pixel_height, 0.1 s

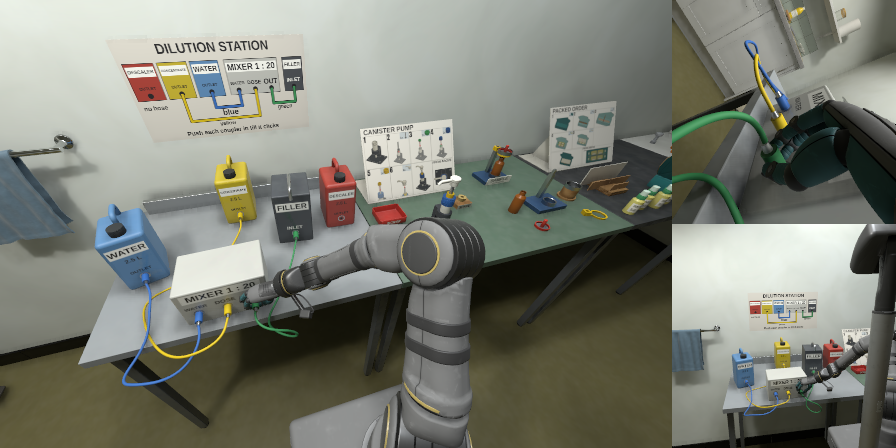R -212 607 382, -38 89 25, -91 -32 -25, 12, tips 13 26 104, 20 51 105, 6 51 105. Base. Camera 658, 0 65 76, 100 0 0

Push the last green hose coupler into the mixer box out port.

R253303049507499478488t500520492i498489496m499495497 B500500500
